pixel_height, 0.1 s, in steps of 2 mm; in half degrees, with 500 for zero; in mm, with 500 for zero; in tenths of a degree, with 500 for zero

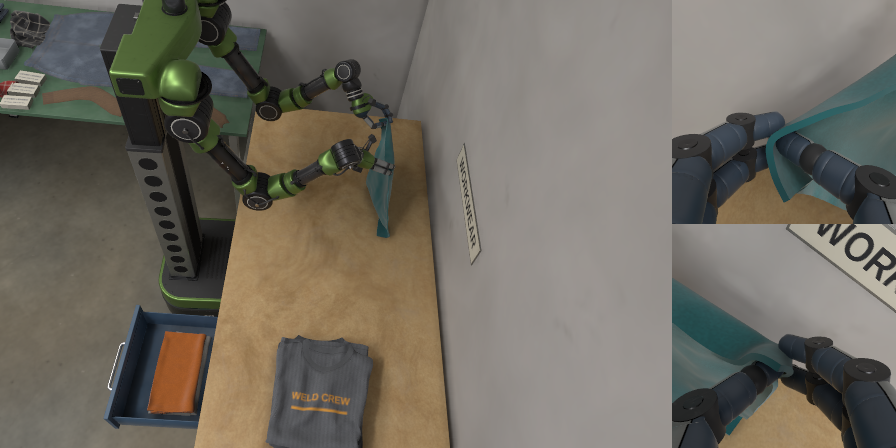R 310 1265 1115, 87 48 12, 38 -51 -77, 0, tips 0 -6 145, 12 5 148, -12 4 147. L 318 1264 1338, 86 48 -17, -43 51 -74, 0, tips 0 3 141, 12 -8 145, -12 -6 144. Base. Camera 2432, 8 82 57, 99 -10 0

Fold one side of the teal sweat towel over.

R378173568499499505500t500528482i500476486m500478488 L377127567500500505500t500483490i500517492m500515493
